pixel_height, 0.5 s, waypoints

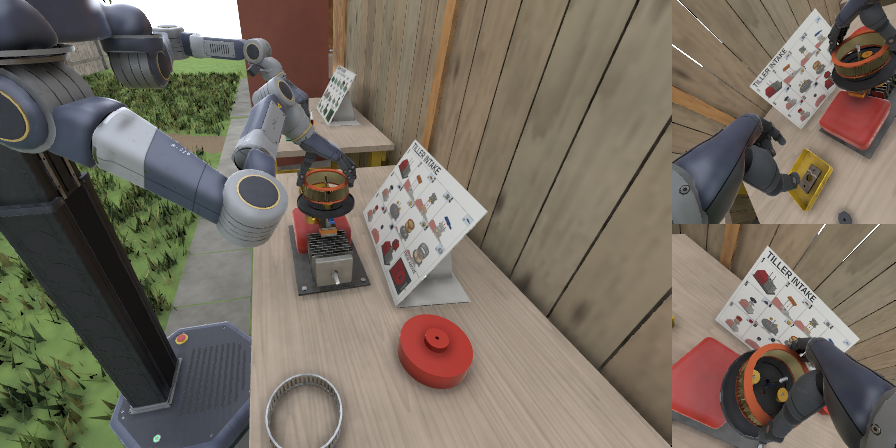R -22 344 709, 0 100 0, 98 0 21, 96, tips 14 -20 119, 21 114 120, 4 112 122, -13 107 122, -28 104 102. L -126 283 994, 0 100 0, -98 0 22, 30, tips 15 -16 125, 15 -78 125, 7 -44 74, -10 -40 66, -21 -39 60. Base. Camera 606, 1 56 83, 100 -1 0

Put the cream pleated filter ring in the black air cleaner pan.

R325183252500500500500t497515504i499481506m500491502r501493502l500500500 L295124323500501500499t500500500i500501500m500500500r500500500l499499499 B500500499
